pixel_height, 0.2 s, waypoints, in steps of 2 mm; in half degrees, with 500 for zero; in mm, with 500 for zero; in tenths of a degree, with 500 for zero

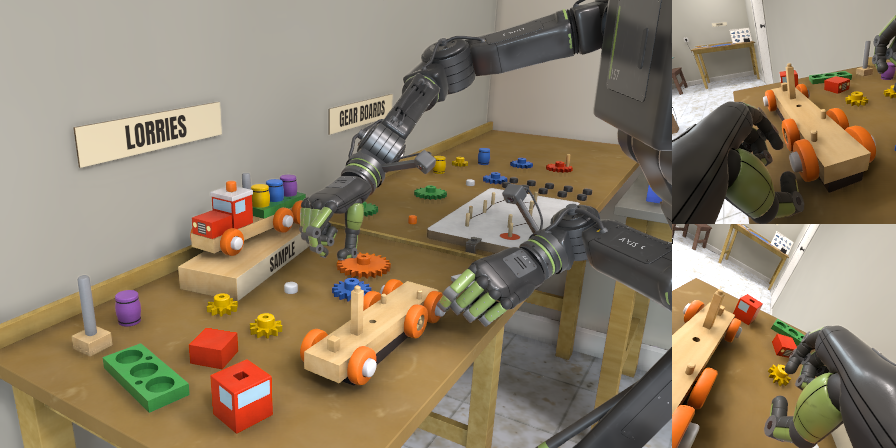R -6 363 856, -14 91 -39, -63 -38 -67, 15, tips 17 25 107, 17 68 108, 6 43 74, -10 40 66, -22 39 59. L 159 414 793, -65 76 10, 54 36 76, 15, tips 17 -25 106, 17 -68 108, 6 -43 74, -10 -40 66, -22 -39 59. Base. Camera 1244, 0 34 94, 100 -1 0

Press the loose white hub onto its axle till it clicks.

R319261438510514490501t500500500i500500500m500500500r500500500l501500499 L446311415500500500501t500500500i500500500m500500500r500501499l501501500 B500500500
